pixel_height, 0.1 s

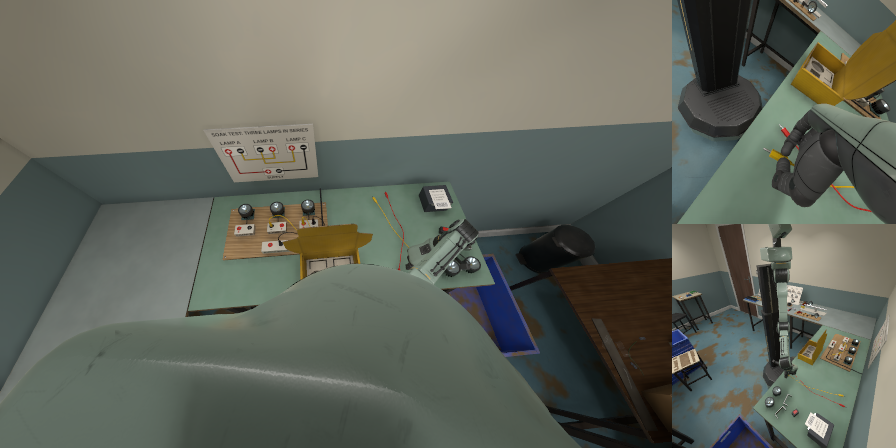R 345 896 313, 22 98 -2, -97 22 -6, 0, tips 23 42 129, 25 66 131, 9 54 76, -14 52 68. Base. Camera 950, 0 86 50, 100 0 0

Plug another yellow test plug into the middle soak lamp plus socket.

R422262081510505490501t501512494i502487492r500500500 B500500500
